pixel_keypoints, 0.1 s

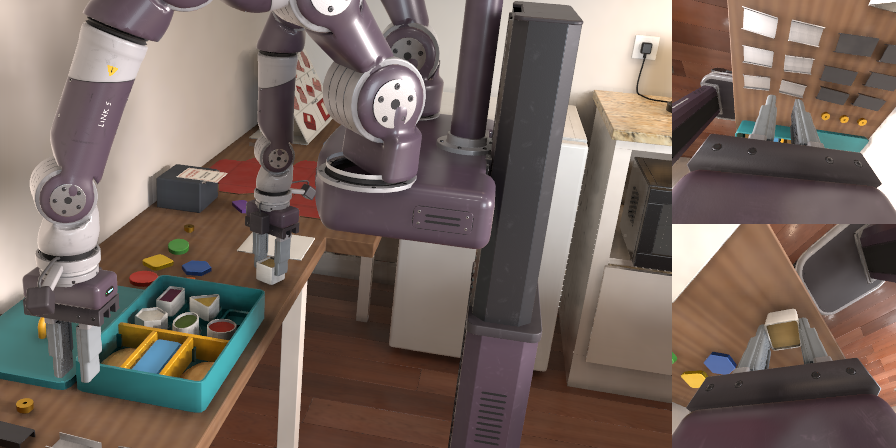R -126 78 1509, -6 93 37, 80 27 -54, 41. L -311 170 940, -6 93 36, -98 -13 18, 24. Base. Camera 669, 6 -93 -37

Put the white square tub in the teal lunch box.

R437447492425530490445540494 L235575500 B500500500
